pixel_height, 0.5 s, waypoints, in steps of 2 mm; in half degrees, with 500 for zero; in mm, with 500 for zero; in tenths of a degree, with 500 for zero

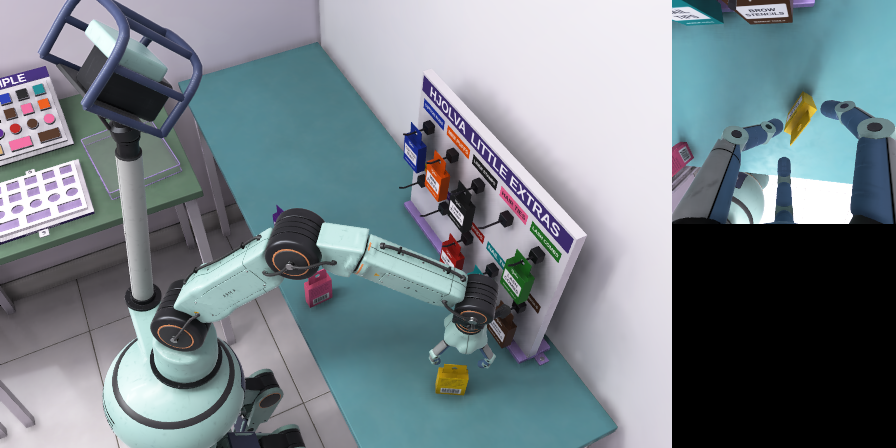R 239 1265 704, 1 99 14, -9 14 -99, 63, tips 0 -10 147, 47 27 147, -47 28 146. Base. Camera 2231, -2 76 64, 100 2 0

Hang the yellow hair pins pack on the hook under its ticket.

R452364449500499499499i500500500m500500500 B500500500
